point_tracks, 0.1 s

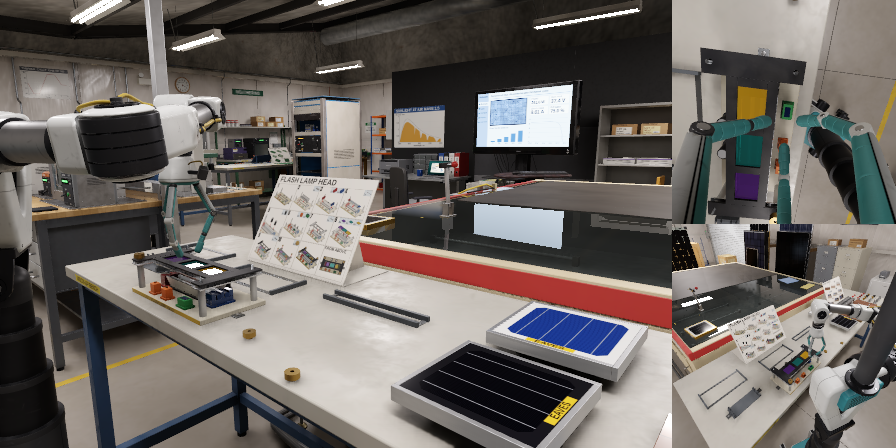R -332 55 1014, 2 98 18, -92 9 -38, 38, tips 0 -25 200, 22 13 200, -22 13 199. Base. Camera 374, -2 -98 -18
0: (180.1, 193.9, 0.992)
1: (197.8, 246.8, 1.025)
2: (170.4, 249.6, 1.003)
3: (0.000, -0.025, 0.200)
4: (0.022, 0.013, 0.200)
5: (-0.022, 0.013, 0.199)
base: (0.000, 0.000, 0.000)

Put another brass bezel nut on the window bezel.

0: (199.5, 202.8, 0.943)
1: (216.5, 257.1, 0.983)
2: (190.4, 262.2, 0.946)
3: (0.000, -0.026, 0.199)
4: (0.022, 0.013, 0.199)
5: (-0.022, 0.012, 0.200)
base: (0.000, 0.000, -0.001)
